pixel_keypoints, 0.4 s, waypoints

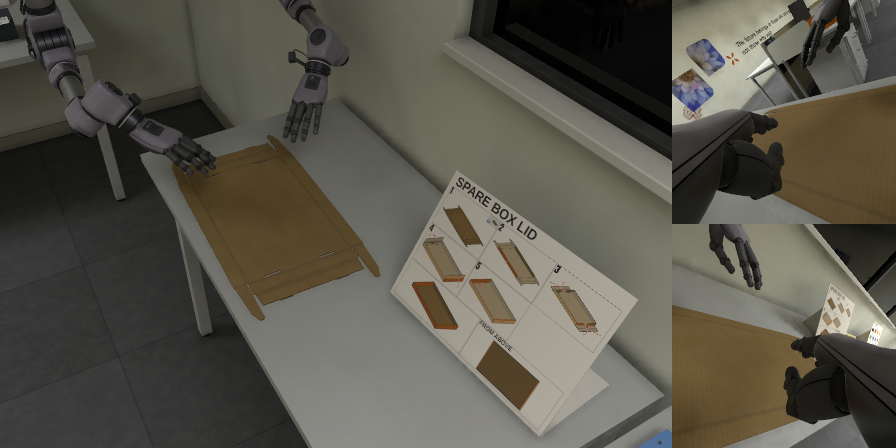R -367 -134 1540, 20 75 63, 95 2 -32, 45, tips 24 76 100, 29 133 108, 5 140 114, -19 134 108, -43 116 93. L -89 -245 1666, -9 86 51, 27 -47 84, 44, tips 24 -76 100, 29 -130 111, 5 -139 114, -19 -133 108, -43 -115 93. Camera 1786, 0 -75 -66

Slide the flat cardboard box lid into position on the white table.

R333394536339454534360454536t500500500i500500500r500500500l499502498 L467332532469387533460403531t500501500i501497498m500501500r500500500l500499499
